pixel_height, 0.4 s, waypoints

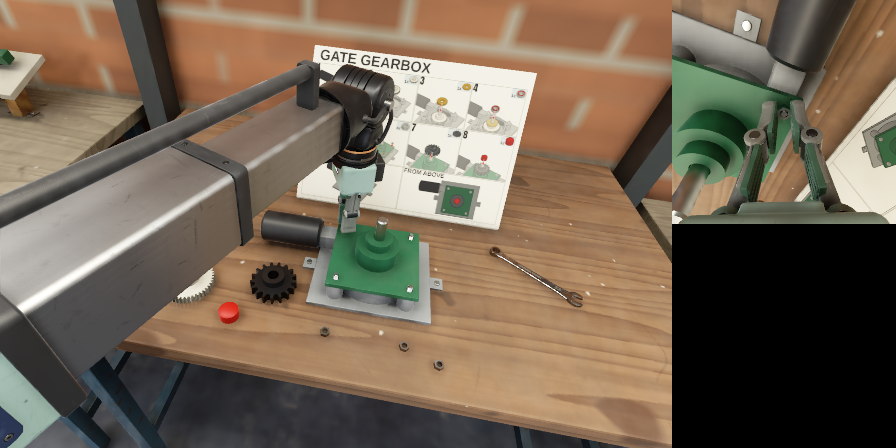R 48 447 496, 0 100 0, -22 0 97, 12. Base. Camera 512, 4 68 74, 100 -6 0

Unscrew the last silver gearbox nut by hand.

R346219065500470500488 B500500500
